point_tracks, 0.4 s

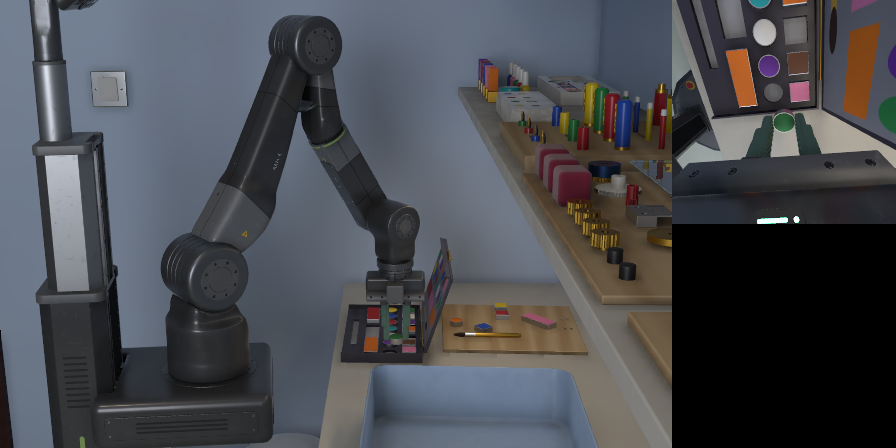R 117 211 1832, 3 96 28, 100 -1 -8, 26. Base. Camera 731, -2 -97 -25
0: (394.3, 273.3, 1.798)
1: (383.2, 331.7, 1.834)
2: (407.1, 331.7, 1.830)
base: (0.000, 0.000, 0.000)

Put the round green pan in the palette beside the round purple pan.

0: (388.5, 277.5, 1.833)
1: (383.8, 335.4, 1.864)
2: (393.9, 335.4, 1.862)
